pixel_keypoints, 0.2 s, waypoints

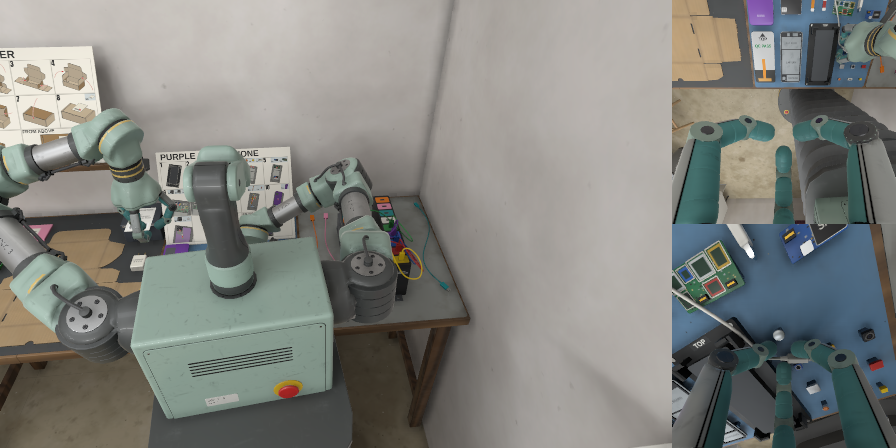R -218 193 1277, -2 75 66, 60 54 -59, 19, tips 0 -18 147, 15 9 147, -15 9 147. L -405 16 952, -1 75 66, 81 -38 45, 22, tips 0 19 133, 17 -10 132, -16 -10 132. Base. Camera 1002, 2 -75 -66

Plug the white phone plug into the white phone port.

R421554501423592498428601503t500505500i495497499m505497500 L299443500323505499307514502t500500500i500500500m500500500 B500500501
